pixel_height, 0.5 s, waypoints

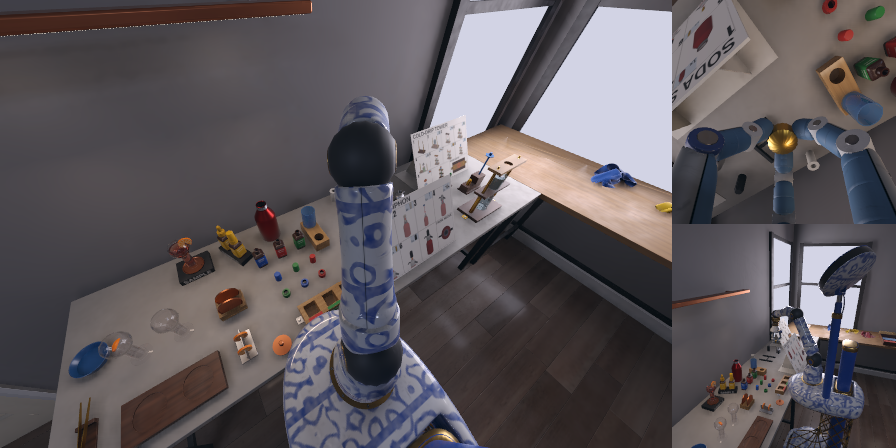R 72 492 588, -4 100 0, -83 -3 56, 21, tips 0 -20 146, 15 8 147, -15 9 146. Base. Camera 789, 0 75 67, 100 0 0

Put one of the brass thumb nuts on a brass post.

R417202339498429496486t500508497i489494494m510494494 B500500500
